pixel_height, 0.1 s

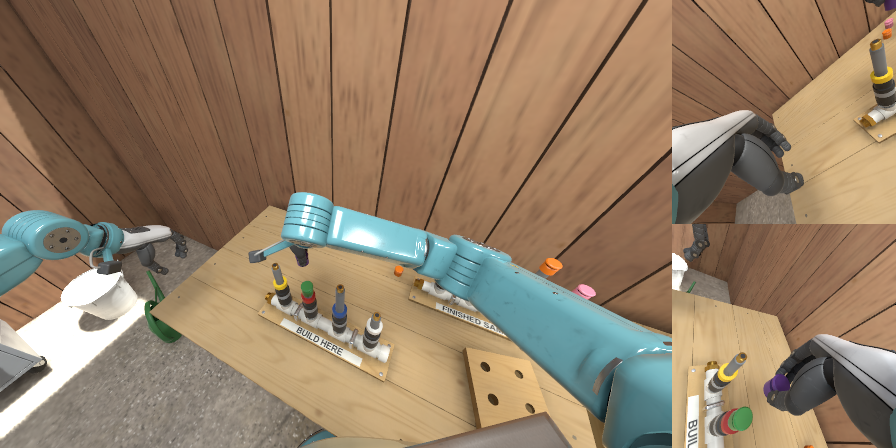R -82 415 338, 1 100 -1, -27 1 96, 21, tips 16 29 124, 21 66 125, 4 66 124. L -404 444 344, 0 100 1, -30 1 -95, 36, tips 15 -21 125, 21 -72 126, 4 -73 126. Base. Camera 701, 0 68 73, 100 0 0

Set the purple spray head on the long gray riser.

R279251295501494501485t502515496i500490497m500496498 L171260257500500500499t500500500i500500500m500500500 B500500500
